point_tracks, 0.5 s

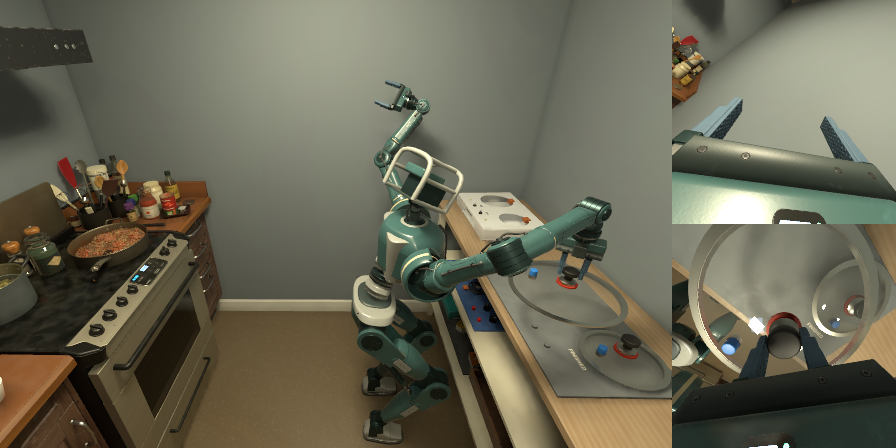R 705 145 1028, 3 88 48, 81 26 -52, 42. L 223 -632 1640, -89 -41 21, 45 -87 21, 110. Base. Camera 857, -2 -88 -47
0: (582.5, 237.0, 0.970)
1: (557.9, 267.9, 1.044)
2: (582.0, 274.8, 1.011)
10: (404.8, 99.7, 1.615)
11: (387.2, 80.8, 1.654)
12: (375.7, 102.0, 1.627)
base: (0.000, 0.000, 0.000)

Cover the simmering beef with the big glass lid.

0: (602.5, 250.0, 0.857)
1: (576.0, 283.1, 0.932)
2: (598.5, 292.6, 0.896)
10: (404.5, 99.9, 1.616)
11: (387.0, 80.9, 1.655)
12: (375.5, 102.1, 1.628)
